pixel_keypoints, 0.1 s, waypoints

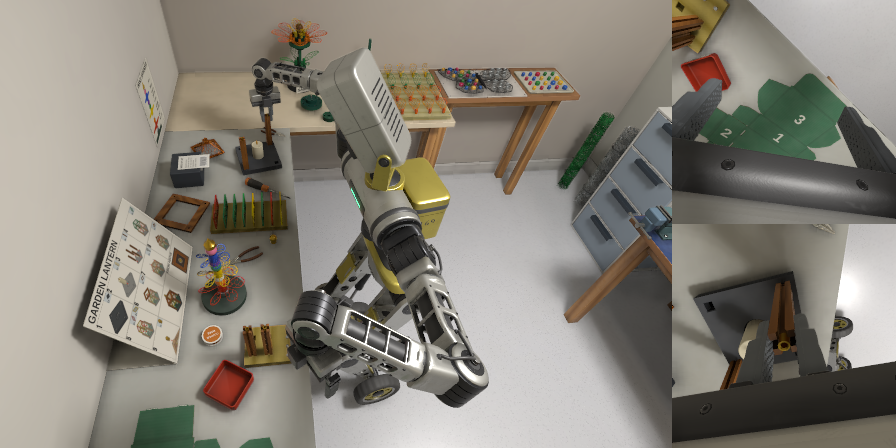R -277 -427 1636, -5 65 76, 94 -22 25, 20. L -46 278 795, -6 65 76, 59 63 -50, 110. Base. Camera 1925, 5 -65 -76

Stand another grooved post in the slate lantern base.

R429302501428342502434340501 L477670499
